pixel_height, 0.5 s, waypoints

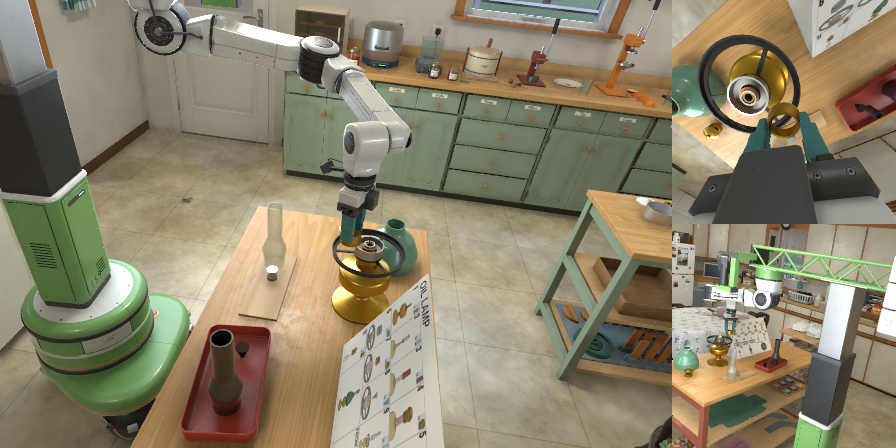R 89 577 825, 0 100 0, -45 0 -89, 43. Base. Camera 840, 5 56 83, 100 -9 0

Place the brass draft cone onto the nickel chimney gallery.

R371232235500500500492 B500500500
